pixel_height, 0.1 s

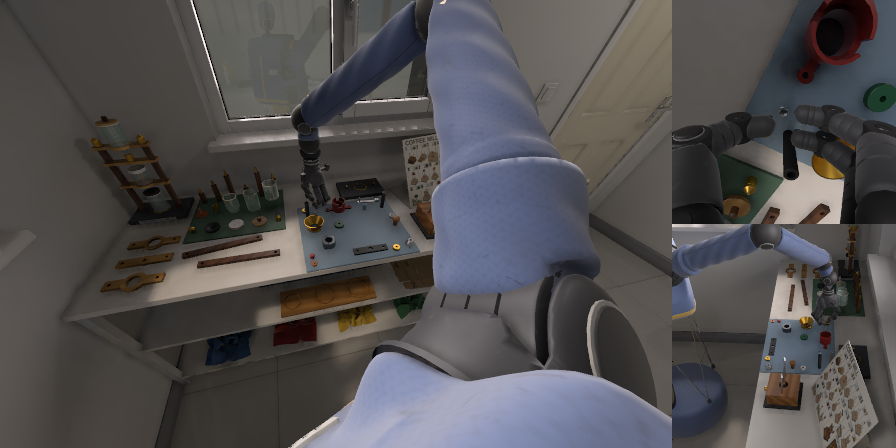R -91 570 780, 1 100 -1, 63 -1 -78, 18, tips 0 -21 158, 15 20 160, -15 19 160. Base. Camera 628, 0 66 75, 100 0 0

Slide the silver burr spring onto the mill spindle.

R313203052501499501500t500500500i500501500m500501500 B500500500
